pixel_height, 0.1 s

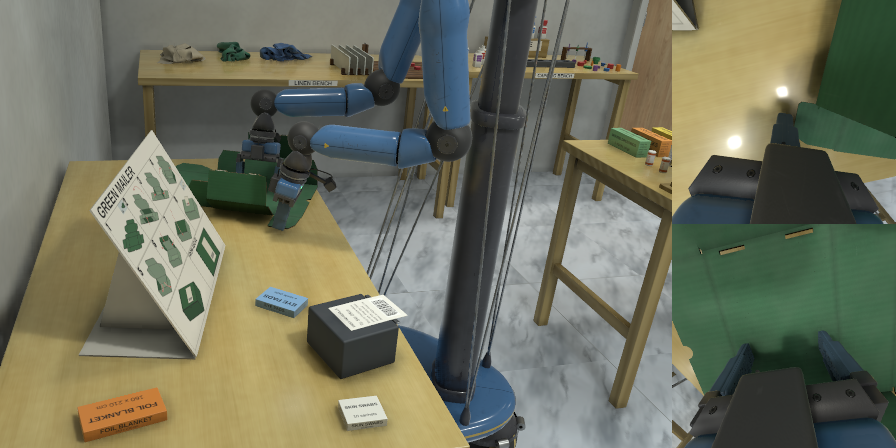R -170 654 1669, -4 97 -24, -99 0 16, 93. L -94 651 1430, -23 97 4, 17 0 99, 0. Base. Camera 671, 3 41 91, 100 -6 0

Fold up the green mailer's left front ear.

R257190006500500500501 L277223019500500500501 B500500500
